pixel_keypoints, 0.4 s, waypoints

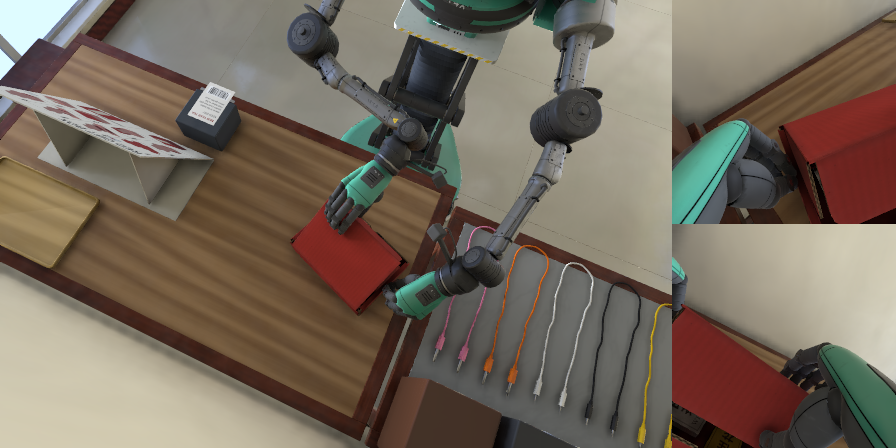R 32 -8 885, -35 59 73, -62 44 -65, 60, tips 15 9 124, 21 84 125, 4 84 125, -12 85 122, -27 86 109. L 121 140 889, -32 3 95, 71 -65 26, 0, tips 17 -43 124, 21 -53 125, 4 -48 124, -13 -51 121, -27 -53 109. Base. Camera 975, 3 -33 -94

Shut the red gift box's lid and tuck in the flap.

R533450533521491527503512534t501501500i500500500m500499500r500499499l500499501 L580606508555590508550600508t500488496i500506498m500501500r500500500l500500500 B500500500
